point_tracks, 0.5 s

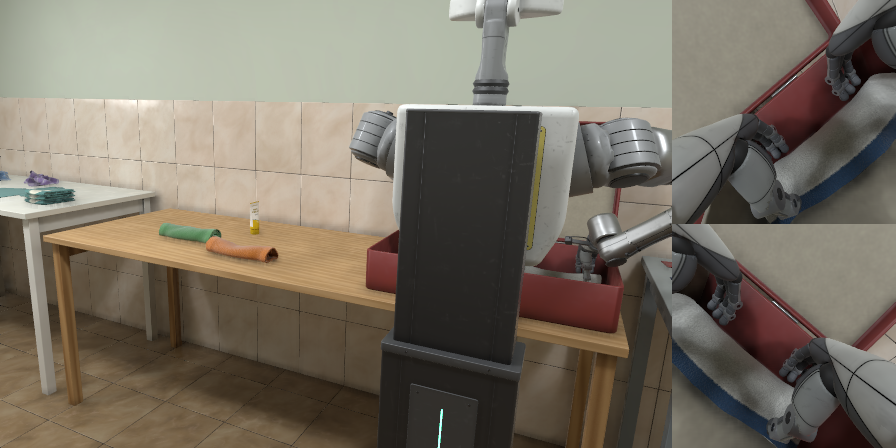R 768 159 1528, 6 92 39, 31 -39 87, 62, tips 12 12 134, 25 90 135, 7 90 135, -11 90 131. L 616 140 1598, 6 92 39, -53 36 -77, 61, tips 12 -12 134, 25 -90 135, 6 -90 135, -11 -90 131. Base. Camera 518, 3 -98 -22
0: (587.6, 239.3, 1.481)
1: (583.8, 280.8, 1.492)
2: (580.6, 268.2, 1.563)
3: (0.012, 0.012, 0.134)
4: (0.025, 0.090, 0.135)
5: (0.007, 0.090, 0.135)
6: (-0.011, 0.090, 0.131)
10: (527.7, 232.5, 1.552)
11: (521.5, 271.7, 1.567)
12: (527.4, 261.0, 1.629)
13: (0.012, -0.012, 0.134)
14: (0.025, -0.090, 0.135)
15: (0.006, -0.090, 0.135)
16: (-0.011, -0.090, 0.131)
base: (0.000, 0.000, 0.000)

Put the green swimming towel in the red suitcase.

0: (587.5, 239.6, 1.482)
1: (583.8, 281.1, 1.491)
2: (580.6, 268.9, 1.562)
3: (0.012, 0.011, 0.134)
6: (-0.011, 0.091, 0.131)
10: (527.9, 232.9, 1.551)
11: (521.6, 272.2, 1.565)
12: (527.6, 261.7, 1.628)
13: (0.012, -0.011, 0.134)
